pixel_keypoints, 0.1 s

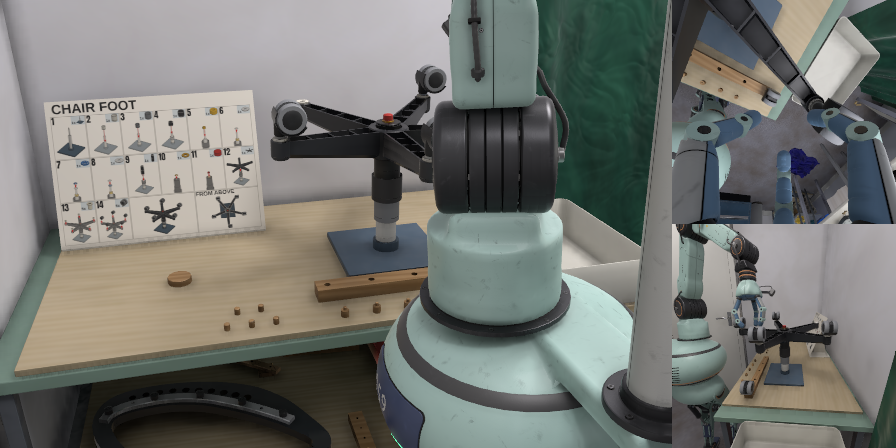R 274 -215 1089, 16 85 49, 96 -26 13, 60, tips 0 -38 146, 33 19 146, -33 19 146. Base. Camera 581, -2 -92 -40

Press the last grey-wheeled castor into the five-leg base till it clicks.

R656253492635363497680346497t500500500i500500500m500500500
